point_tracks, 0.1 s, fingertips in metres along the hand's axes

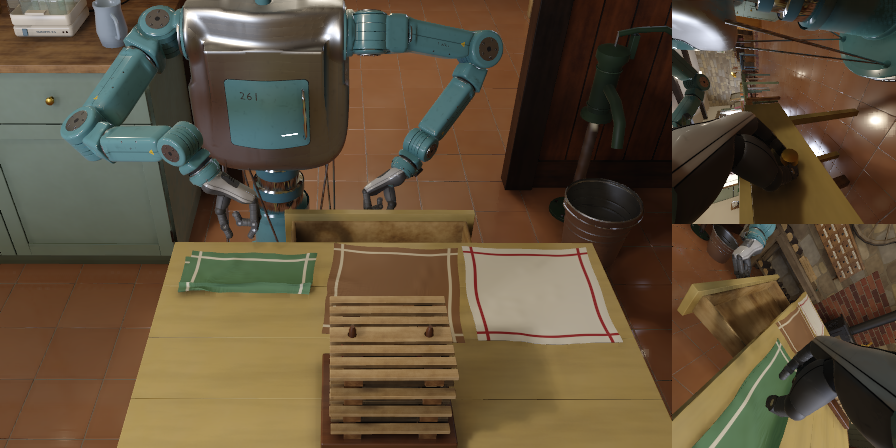R -199 18 1428, -1 91 41, 100 1 0, 16, tips 15 25 124, 15 69 125, 6 43 74. L 105 -3 1709, -1 99 -11, 100 1 0, 1, tips 15 -35 123, 16 -57 124, 7 -45 63. Base. Camera 1779, 0 -78 -62
0: (236.2, 177.0, 1.379)
1: (230.3, 231.4, 1.428)
2: (247.7, 231.6, 1.428)
3 thumb: (0.015, 0.025, 0.124)
4 index: (0.015, 0.069, 0.125)
5 middle: (0.006, 0.043, 0.074)
10: (377.4, 174.2, 1.722)
11: (381.8, 221.9, 1.709)
12: (373.2, 221.9, 1.709)
13 thumb: (0.015, -0.035, 0.123)
14 index: (0.016, -0.057, 0.124)
15 middle: (0.007, -0.045, 0.063)
base: (0.000, 0.000, 0.000)

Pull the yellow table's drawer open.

0: (236.2, 176.7, 1.380)
1: (230.1, 231.1, 1.428)
2: (247.8, 231.4, 1.428)
3 thumb: (0.015, 0.026, 0.124)
10: (376.7, 169.9, 1.737)
11: (380.7, 217.2, 1.723)
12: (372.7, 217.2, 1.723)
13 thumb: (0.017, -0.044, 0.120)
14 index: (0.017, -0.050, 0.121)
